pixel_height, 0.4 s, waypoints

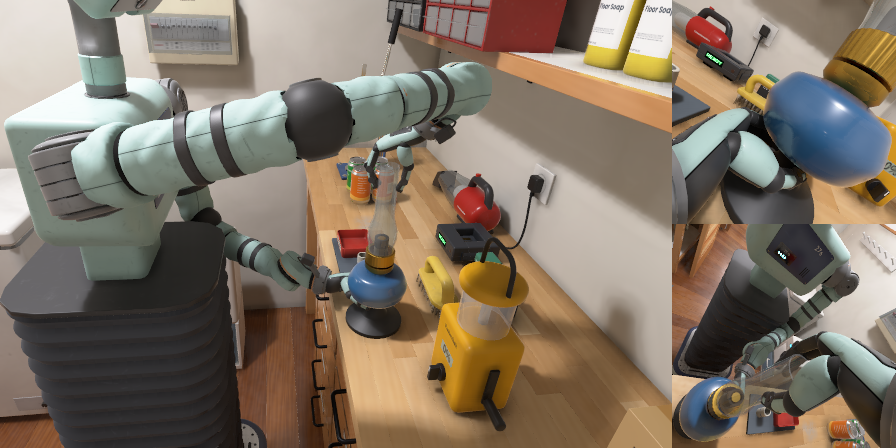R 107 304 710, 1 100 0, -91 1 41, 30, tips 13 18 104, 20 61 105, 5 60 105. L 106 577 714, 60 17 -78, -79 0 -61, 31, tips 13 -18 104, 18 -59 105, 3 -62 105. Base. Camera 622, 2 48 88, 100 -4 0

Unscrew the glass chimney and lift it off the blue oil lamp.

R387182319499403500485t501517495i499489497m500490497 L373301045501500501484t503480494i500511497m499506499 B500500500
